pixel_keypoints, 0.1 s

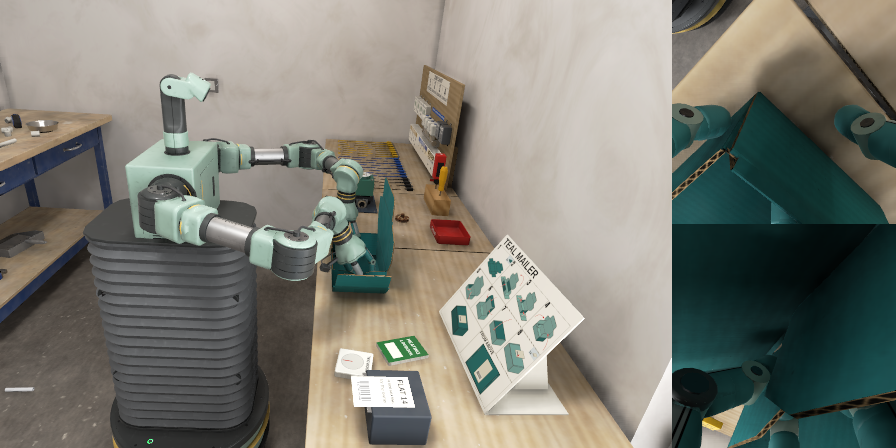R 90 165 1295, 46 81 35, 0 -40 92, 0, tips 0 -8 146, 3 5 145, -6 4 145. L 18 60 1491, -9 91 40, 22 -37 90, 69, tips 0 42 147, 37 -22 146, -36 -21 146. Base. Camera 721, 6 -91 -42

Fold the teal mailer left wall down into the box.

R511540503529595495529583511t500522486i476484479m525485480 L504478503506519500498533509t500498500i498501500m502502500 B500500500
